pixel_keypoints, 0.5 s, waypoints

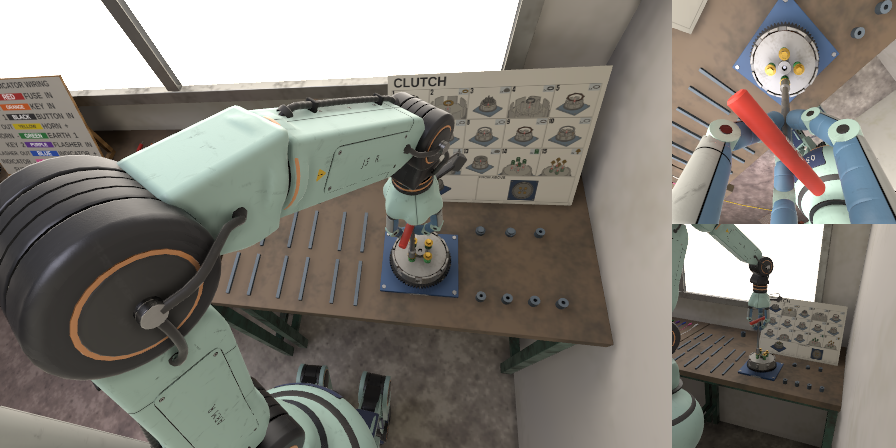R 137 5 659, 18 46 87, 6 88 -48, 4, tips 0 -9 146, 10 6 146, -9 6 146. Base. Camera 810, -18 -47 -87

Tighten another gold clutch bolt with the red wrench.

R575443487576492485572505493t500508496i486494492m515492490 B500500500
